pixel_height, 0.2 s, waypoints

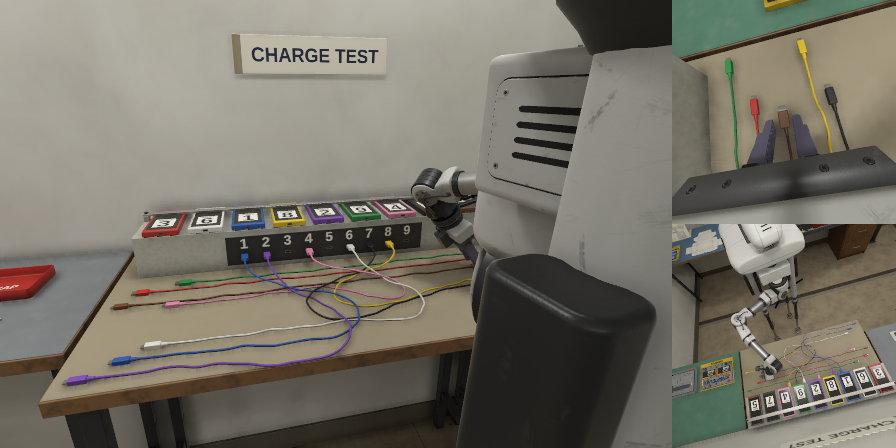R 330 381 834, 56 82 13, 23 0 -97, 25. Base. Camera 410, 0 33 94, 100 0 0

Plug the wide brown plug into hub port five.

R472261017500500500500 B500500500
